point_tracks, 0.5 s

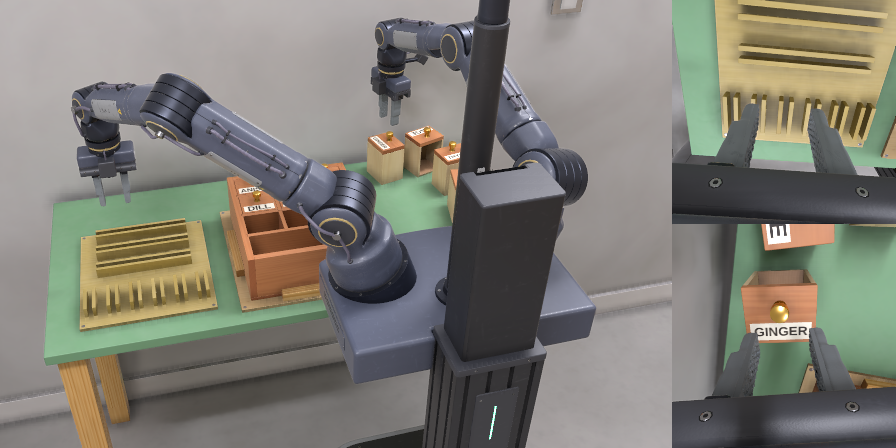R 136 -276 2021, 0 80 59, 52 51 -69, 40. L -466 -56 1663, 0 81 59, 97 -15 20, 40. Base. Camera 1147, 0 -81 -59
0: (390.0, 72.3, 1.950)
1: (381.4, 110.5, 2.042)
2: (394.6, 120.2, 2.001)
10: (103.8, 147.4, 1.592)
11: (128.3, 194.6, 1.669)
12: (99.4, 198.6, 1.657)
base: (0.000, 0.000, 0.000)

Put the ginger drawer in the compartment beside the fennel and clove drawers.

0: (391.7, 73.1, 1.958)
1: (383.6, 111.0, 2.050)
2: (395.8, 120.9, 2.008)
10: (103.7, 147.5, 1.592)
11: (128.2, 194.6, 1.669)
12: (99.3, 198.6, 1.657)
